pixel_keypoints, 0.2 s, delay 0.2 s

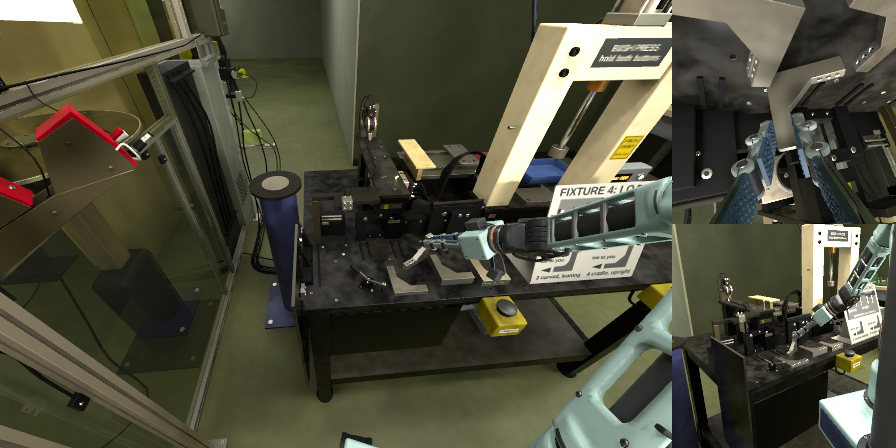R 281 51 749, -43 9 90, -82 37 -43, 20. Base. Camera 610, 0 -76 -65

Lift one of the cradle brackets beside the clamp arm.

R633524504602521508589532499 B500500500
